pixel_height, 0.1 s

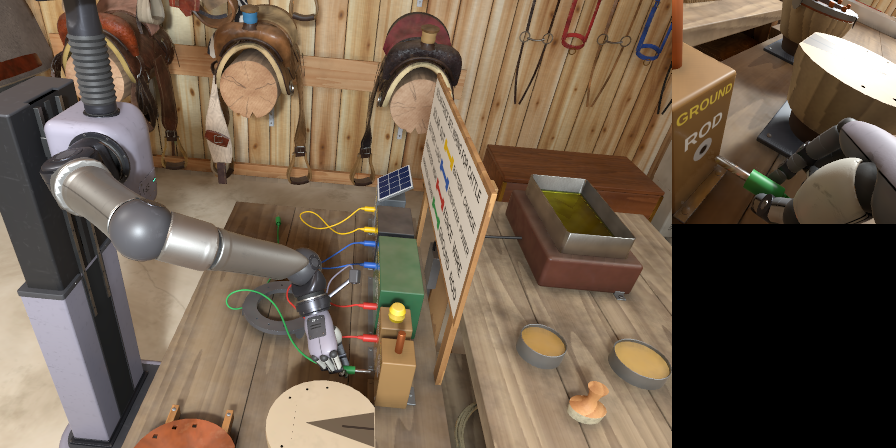R 65 696 591, 47 88 -3, -6 0 -100, 4, tips 14 28 104, 13 51 105, 6 38 54, -8 36 47. Base. Camera 759, 4 54 84, 100 -7 0

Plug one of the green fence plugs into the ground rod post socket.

R349367064500500500496t500507498i501493498m500500500r500500500
